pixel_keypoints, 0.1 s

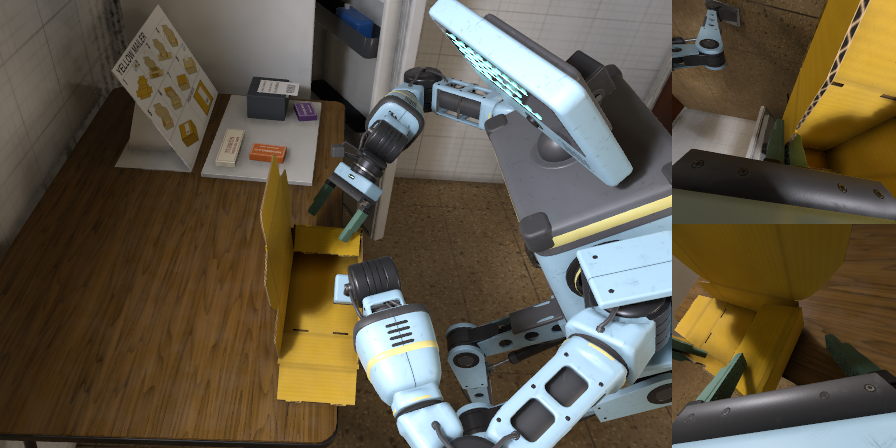R -15 -4 1155, -58 81 8, -56 -47 68, 110. L 48 144 1044, -6 26 96, -100 -8 -4, 2. Base. Camera 1577, 8 -75 -65

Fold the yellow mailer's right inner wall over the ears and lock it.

R530428477504518499486464506 L529597499519610500527611499 B500500500
